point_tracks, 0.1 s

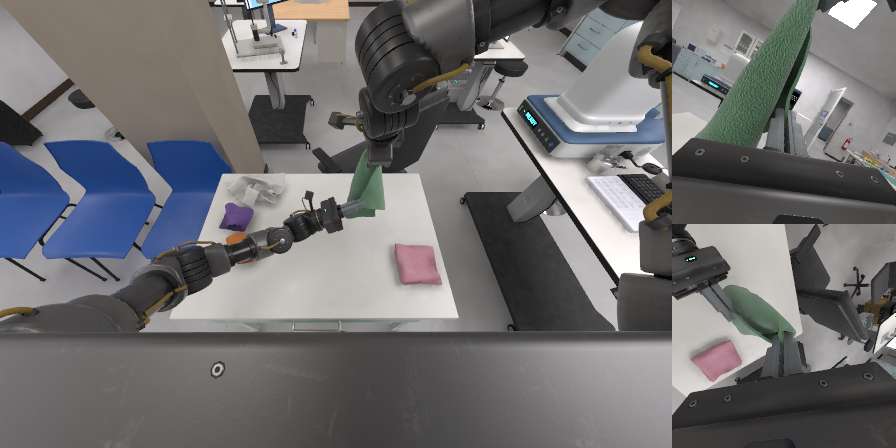R 93 -173 542, 8 0 100, 0 -100 0, 3. L 75 -61 665, 93 -35 -14, 12 65 -75, 3. Base. Camera 1542, 0 -53 -85
0: (379.5, 130.9, 0.423)
1: (373.6, 156.1, 0.542)
2: (373.6, 146.7, 0.543)
10: (323.2, 216.6, 0.683)
11: (361.2, 204.8, 0.657)
12: (359.5, 200.3, 0.674)
base: (0.000, 0.000, 0.000)

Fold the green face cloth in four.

0: (379.5, 130.9, 0.423)
1: (373.5, 155.5, 0.542)
2: (373.5, 147.3, 0.542)
10: (323.2, 216.7, 0.682)
11: (361.1, 204.5, 0.658)
12: (359.6, 200.6, 0.673)
